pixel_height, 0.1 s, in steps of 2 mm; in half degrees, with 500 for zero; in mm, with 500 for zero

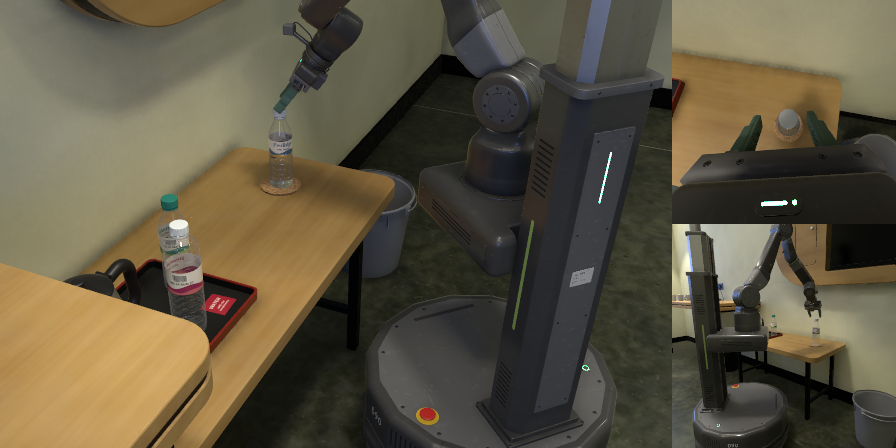R -111 673 1602, -59 80 8, 13 -1 99, 64. Camera 1408, 1 53 85, 100 -2 0

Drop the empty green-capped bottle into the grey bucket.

R278098377500494500500
